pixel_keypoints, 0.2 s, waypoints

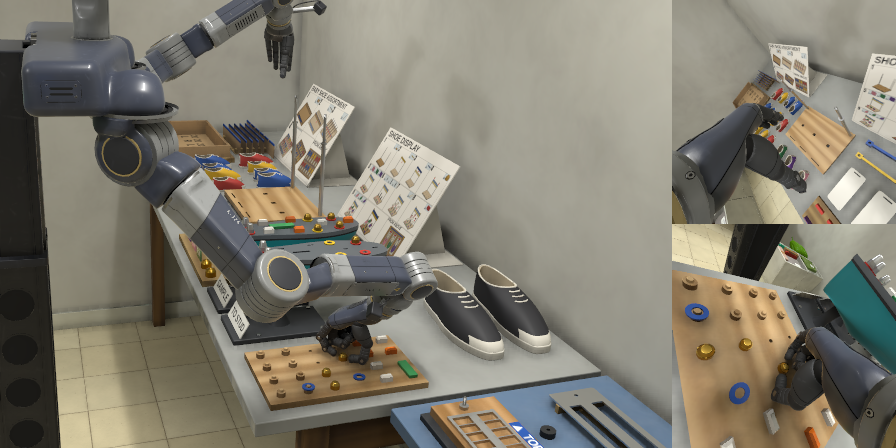R 13 261 1533, -10 93 36, -88 -25 40, 14, tips 17 27 106, 17 67 108, 7 43 74, -10 40 66, -21 39 60. L -133 -399 2075, -6 94 33, -1 33 -94, 96, tips 15 12 123, 21 -106 124, 4 -106 125, -13 -107 122, -28 -104 102. Base. Camera 753, 6 -94 -33

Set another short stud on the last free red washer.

R513618500512704501500698499t500505500i500495500m500500499r500500499l500500500 L450199500446275500450265500 B500500500
